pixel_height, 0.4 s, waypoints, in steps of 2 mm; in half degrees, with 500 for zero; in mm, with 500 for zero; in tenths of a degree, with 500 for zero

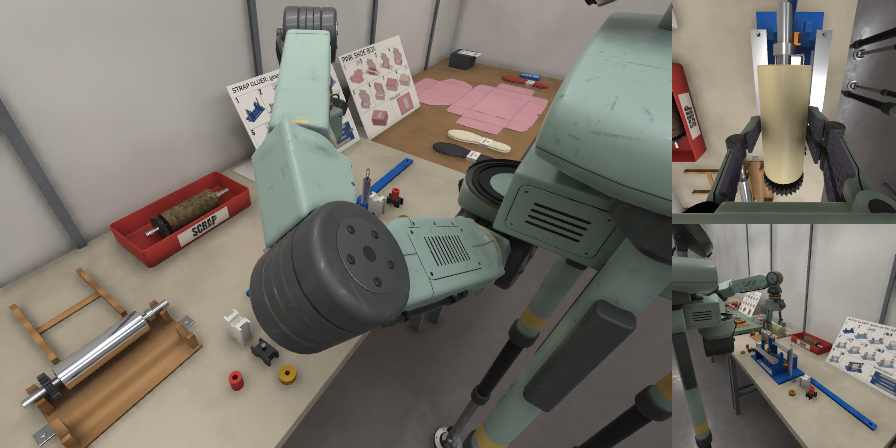R -32 361 527, 0 100 0, 80 0 -60, 55. Base. Camera 1385, 2 65 76, 100 -3 0

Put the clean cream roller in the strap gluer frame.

R326209480501500499490 B500500500
